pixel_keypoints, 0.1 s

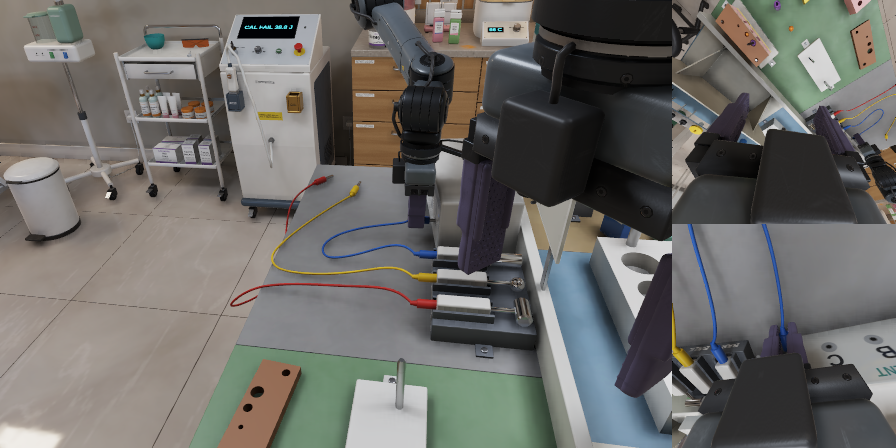R 147 -11 896, 3 84 54, 11 -54 83, 13. L 116 39 259, 4 83 55, -51 -46 73, 94. Base. Camera 540, -4 -83 -55

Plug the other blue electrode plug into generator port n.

R591398500589493504588481497 L782271505642529504825715505 B500500500
